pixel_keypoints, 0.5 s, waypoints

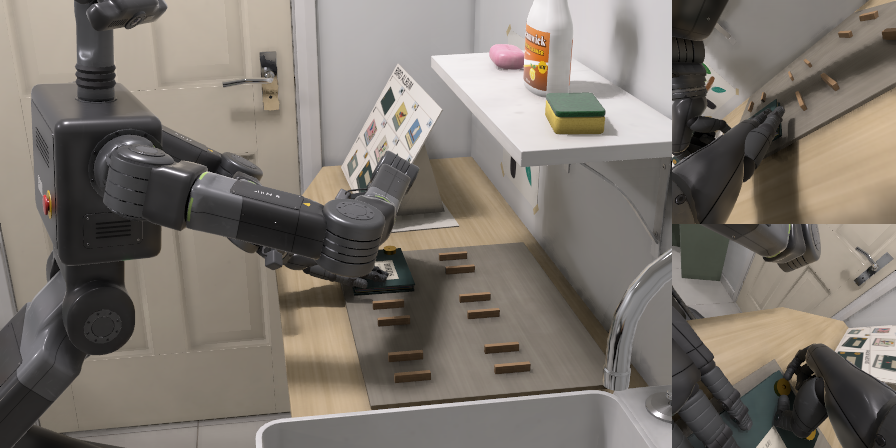R 44 60 1761, 4 91 40, -54 -32 78, 12, tips 12 27 108, 18 63 108, 6 45 63, -10 42 56, -22 42 51. L -4 149 1649, 24 87 43, -94 31 -11, 31, tips 56 -104 74, 27 -146 94, 4 -154 101, -18 -145 97, -40 -123 85. Base. Camera 1560, -3 -92 -40

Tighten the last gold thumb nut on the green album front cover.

R519461501527550499516540503t504495499i499507499m500498507r500498508l501498506 L485543505486632504504624503t500501500i500503503m504530523r500502503l500500500 B500500500
